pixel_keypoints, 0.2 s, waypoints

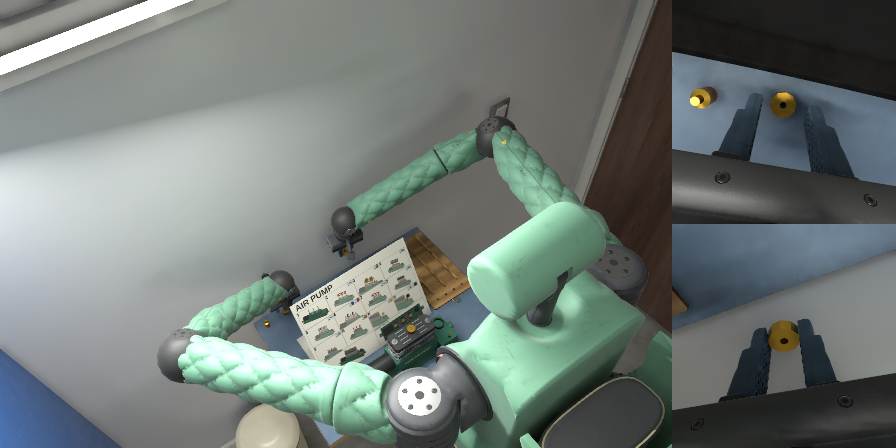R 30 91 1856, 1 48 88, -90 38 -20, 25. L -180 278 1866, -4 44 89, 84 -47 27, 38. Base. Camera 1636, -10 -64 -76

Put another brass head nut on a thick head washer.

R508499475512522476503528477 L445603500 B500500500
